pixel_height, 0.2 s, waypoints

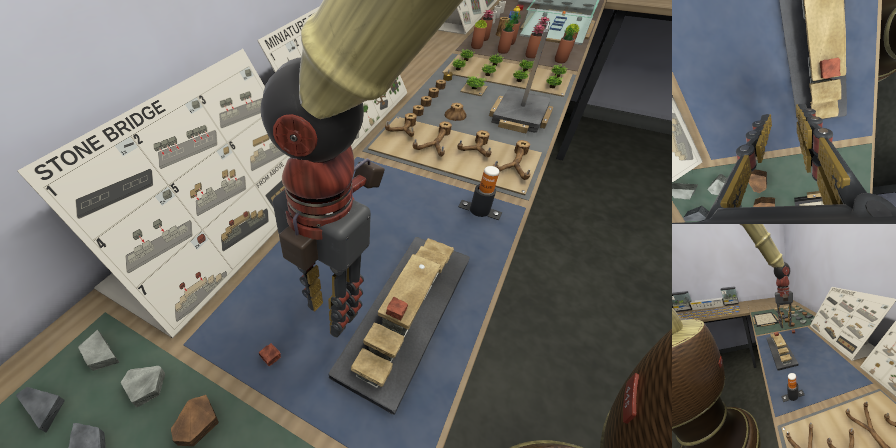R -25 439 301, 0 100 1, 78 1 -62, 35. Base. Camera 545, -3 70 72, 100 4 0

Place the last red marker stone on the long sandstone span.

R294323077500508501500 B500500500
